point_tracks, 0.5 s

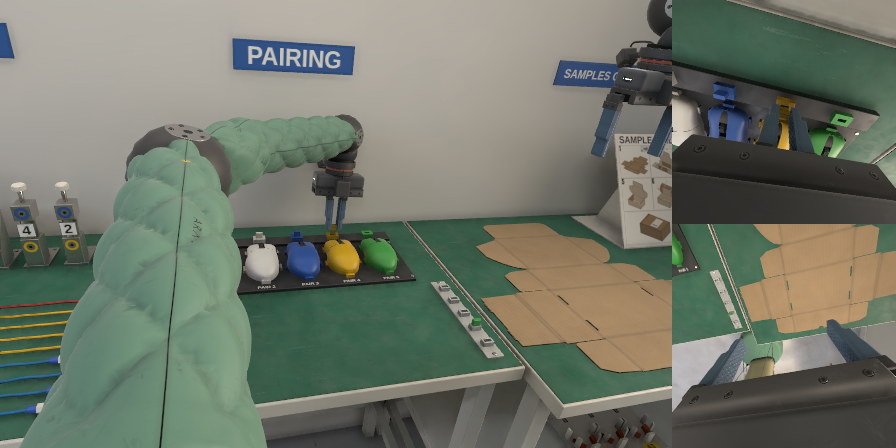R 480 -124 695, -8 89 44, 96 -5 27, 110. L -5 1 997, -10 95 29, 96 2 27, 14. Base. Camera 494, 8 -89 -45
0: (658.6, 70.4, 0.641)
1: (596.5, 147.6, 0.677)
2: (657.9, 147.4, 0.712)
10: (338.0, 173.1, 0.962)
11: (339.6, 223.5, 1.002)
12: (325.7, 223.2, 0.993)
base: (0.000, 0.000, 0.000)

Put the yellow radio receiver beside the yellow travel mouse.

0: (658.8, 70.3, 0.641)
1: (596.7, 147.5, 0.677)
2: (658.0, 147.4, 0.712)
10: (337.8, 175.6, 0.955)
11: (337.2, 224.7, 1.002)
12: (328.9, 224.8, 0.997)
base: (0.000, 0.000, 0.001)
